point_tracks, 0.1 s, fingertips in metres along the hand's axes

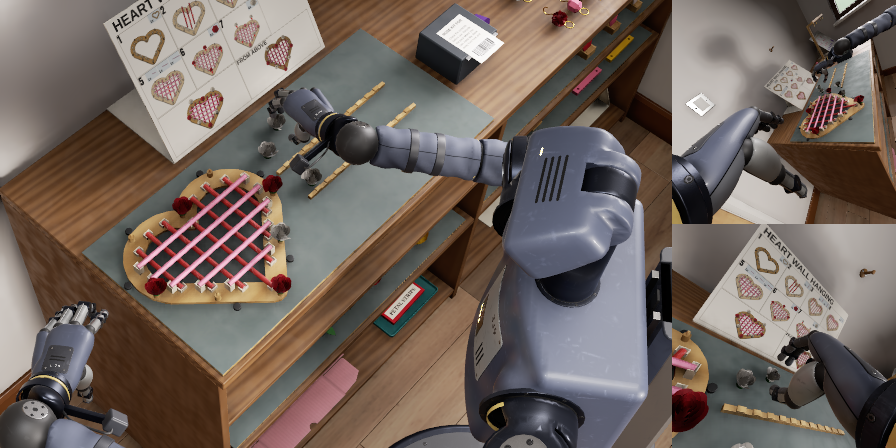R -94 -185 1974, -33 17 93, -52 -86 -2, 40, tips 15 19 124, 24 74 126, 6 74 126, -10 41 66, -22 39 59. L -345 186 1508, 3 18 98, -10 98 -18, 96, tips 15 12 123, 21 -106 124, 4 -106 125, -13 -107 122, -28 -104 102. Camera 1621, 5 -56 -83
0: (303.9, 105.2, 1.862)
1: (292.9, 136.9, 1.974)
2: (276.2, 109.1, 1.973)
3 thumb: (0.015, 0.019, 0.124)
4 index: (0.024, 0.074, 0.126)
5 middle: (0.006, 0.074, 0.126)
6 ring: (-0.010, 0.041, 0.066)
7 little: (-0.022, 0.039, 0.059)
10: (68.1, 348.5, 1.390)
11: (85.7, 395.2, 1.498)
12: (97.4, 313.2, 1.518)
13 thumb: (0.015, 0.012, 0.123)
14 index: (0.021, -0.106, 0.124)
15 middle: (0.004, -0.106, 0.125)
16 ring: (-0.013, -0.107, 0.122)
17 little: (-0.028, -0.104, 0.102)

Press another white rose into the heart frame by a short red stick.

0: (302.5, 96.8, 1.888)
1: (291.1, 127.9, 2.001)
2: (274.2, 100.5, 1.998)
3 thumb: (0.015, 0.019, 0.125)
5 middle: (0.006, 0.074, 0.125)
6 ring: (-0.010, 0.040, 0.065)
10: (68.0, 348.6, 1.391)
11: (85.6, 395.3, 1.498)
12: (97.4, 313.4, 1.519)
